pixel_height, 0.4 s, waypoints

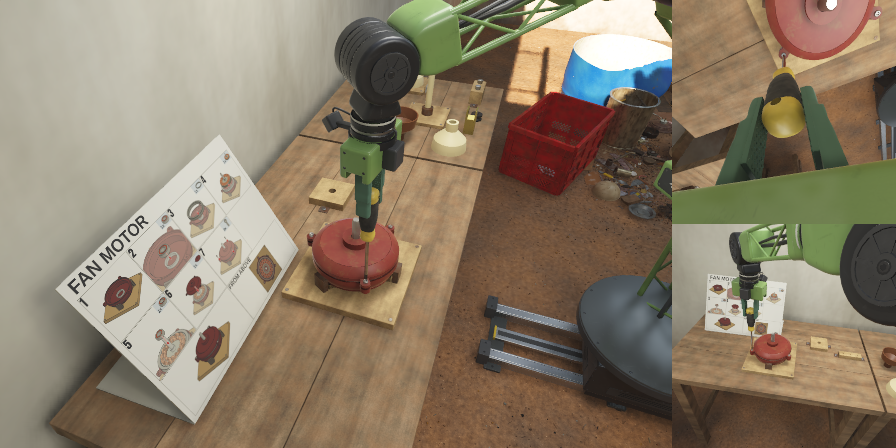R 51 478 598, 1 100 0, 49 0 87, 32. Base. Camera 728, 0 65 76, 100 0 0

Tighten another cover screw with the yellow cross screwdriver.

R369208250500425500468 B500500500
